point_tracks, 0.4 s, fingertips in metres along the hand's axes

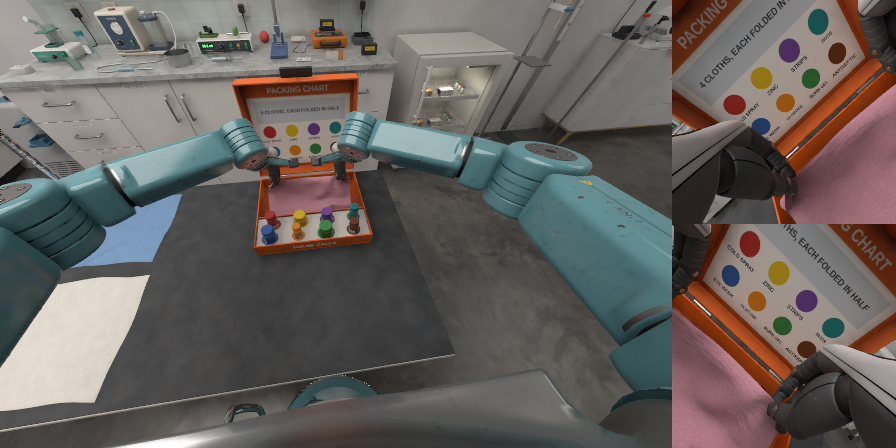R 12 -137 647, 0 58 81, -14 -81 57, 0, tips 20 47 121, 21 60 125, 5 37 119. L -169 -118 631, 0 58 82, 14 81 -57, 0, tips 15 -49 124, 20 -62 125, 4 -59 124. Base. Head -8 52. Camera 523, 0 -62 -79
0: (340.3, 138.5, 0.549)
1: (339.8, 177.8, 0.641)
2: (338.8, 173.0, 0.652)
3 thumb: (0.020, 0.047, 0.121)
4 index: (0.021, 0.060, 0.125)
5 middle: (0.005, 0.037, 0.119)
10: (263.9, 144.0, 0.533)
11: (274.7, 183.5, 0.625)
12: (274.9, 178.5, 0.636)
13 thumb: (0.015, -0.049, 0.124)
14 index: (0.020, -0.062, 0.125)
15 middle: (0.004, -0.059, 0.124)
base: (0.000, 0.000, 0.000)
head: (-0.139, 0.907)

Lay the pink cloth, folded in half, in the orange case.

0: (339.3, 140.5, 0.574)
1: (338.5, 176.7, 0.670)
2: (337.5, 171.9, 0.681)
3 thumb: (0.019, 0.066, 0.110)
4 index: (0.020, 0.042, 0.117)
5 middle: (0.005, 0.036, 0.120)
10: (265.8, 145.8, 0.559)
11: (276.1, 182.2, 0.654)
12: (276.1, 177.2, 0.665)
13 thumb: (0.019, -0.078, 0.109)
14 index: (0.020, -0.045, 0.118)
15 middle: (0.005, -0.051, 0.120)
